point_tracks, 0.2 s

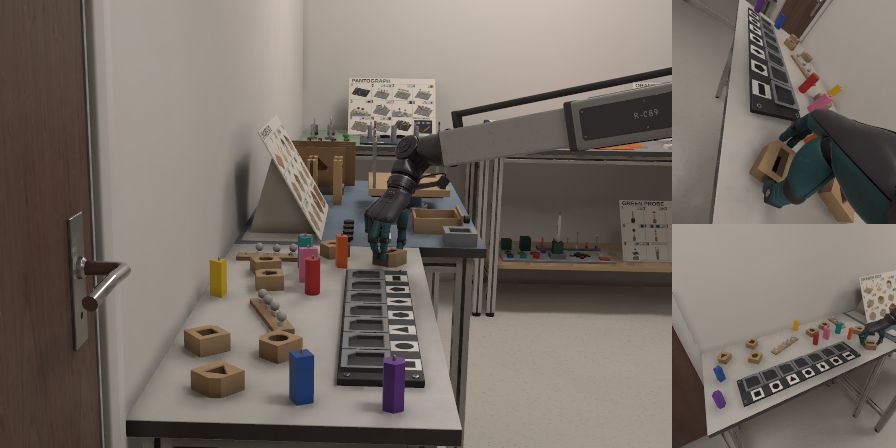R 117 59 1930, -2 98 22, -60 16 -78, 59, tips 15 11 122, 24 85 123, 6 84 123, -9 32 78, -19 32 71. Base. Camera 504, 2 -98 -22
0: (390.4, 196.1, 1.904)
1: (398.5, 246.9, 1.961)
2: (378.4, 253.7, 1.899)
3: (0.015, 0.011, 0.122)
4: (0.024, 0.085, 0.123)
5: (0.006, 0.084, 0.123)
6: (-0.009, 0.032, 0.078)
7: (-0.019, 0.032, 0.071)
base: (0.000, 0.000, 0.000)

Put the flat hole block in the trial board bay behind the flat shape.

0: (390.6, 196.6, 1.904)
1: (398.0, 247.5, 1.959)
2: (379.4, 253.8, 1.902)
3: (0.015, 0.012, 0.122)
4: (0.024, 0.079, 0.123)
5: (0.006, 0.079, 0.123)
6: (-0.009, 0.031, 0.077)
7: (-0.017, 0.032, 0.071)
